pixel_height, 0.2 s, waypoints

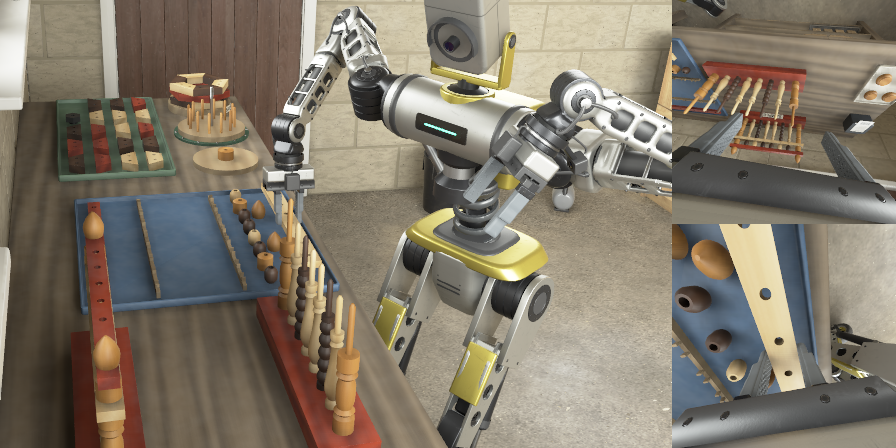R -57 865 1847, 5 99 -14, 96 0 28, 35. L 247 523 1182, -53 85 -6, 11 0 -99, 110. Base. Camera 918, 3 43 90, 100 -6 0

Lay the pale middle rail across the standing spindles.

R278207089495501495465 L482209395 B500500500
